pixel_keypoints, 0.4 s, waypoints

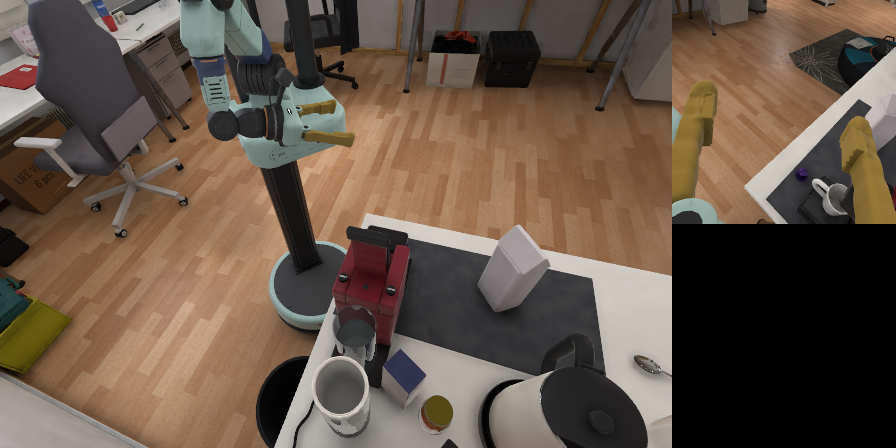R 6 -206 656, 93 -12 35, 31 76 -57, 100. Camera 726, -9 -64 -77

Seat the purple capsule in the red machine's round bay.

R446357517
